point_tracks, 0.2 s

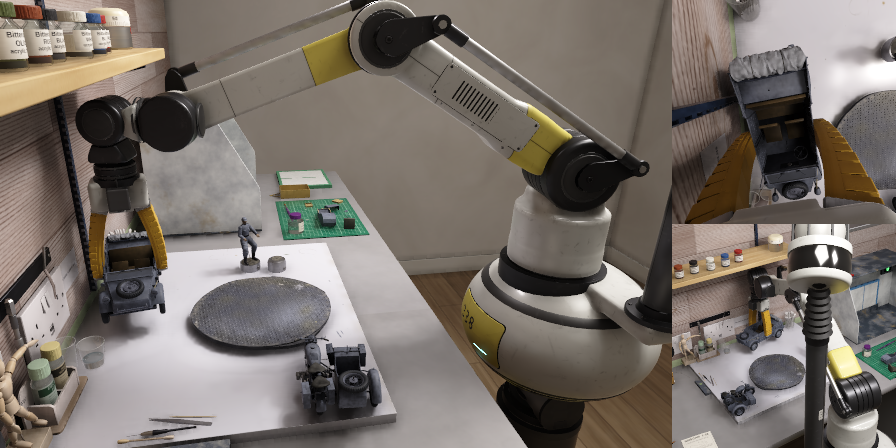R -356 81 862, -1 93 36, 94 -12 33, 80. Camera 467, 1 -93 -36
0: (120.3, 204.4, 0.819)
1: (99.3, 274.0, 0.845)
2: (160.9, 265.2, 0.878)

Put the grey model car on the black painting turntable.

0: (119.9, 200.7, 0.816)
1: (100.0, 270.5, 0.844)
2: (159.4, 262.2, 0.875)
